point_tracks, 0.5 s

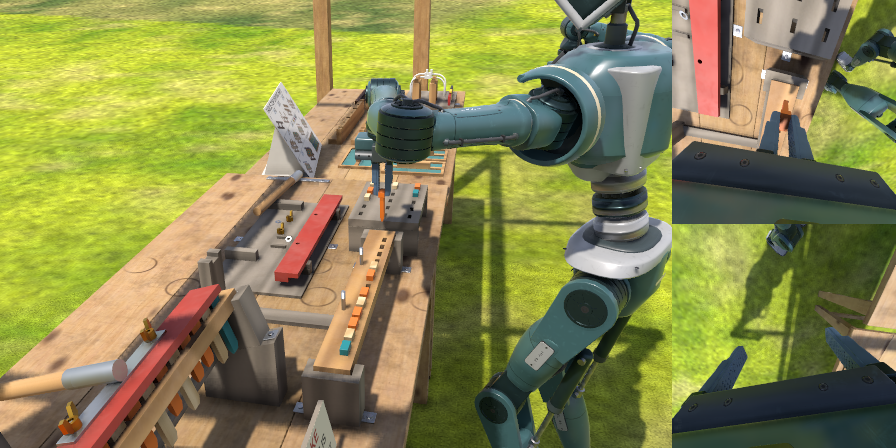R 636 -329 1678, 4 91 42, -99 9 -10, 110. L 100 -75 1308, 3 90 44, 97 8 -21, 13. Base. Camera 703, -3 -90 -43
0: (569.1, 60.7, 1.627)
1: (585.7, 103.1, 1.685)
2: (541.3, 106.3, 1.671)
10: (381.8, 135.1, 1.255)
11: (388.9, 188.8, 1.304)
12: (373.8, 187.8, 1.311)
base: (0.000, 0.000, 0.000)

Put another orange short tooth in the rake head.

0: (569.2, 60.7, 1.627)
1: (585.8, 103.1, 1.685)
2: (541.3, 106.3, 1.671)
10: (376.0, 164.8, 1.164)
11: (382.7, 221.4, 1.213)
12: (369.0, 220.3, 1.219)
